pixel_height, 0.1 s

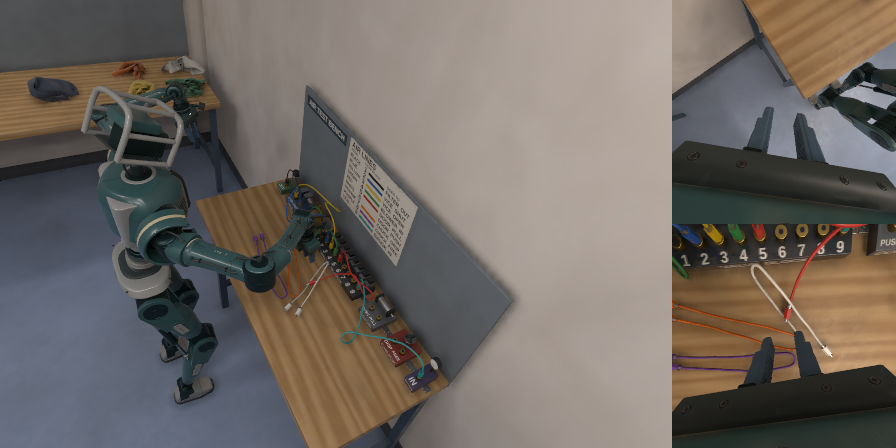R 48 1171 990, 18 98 5, 61 -7 -79, 27. L -482 1060 1515, 27 96 -9, -28 -1 -96, 27. Base. Camera 1344, 9 70 71, 99 -13 0

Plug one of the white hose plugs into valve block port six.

R309262154483486515500 L194136283500500500500
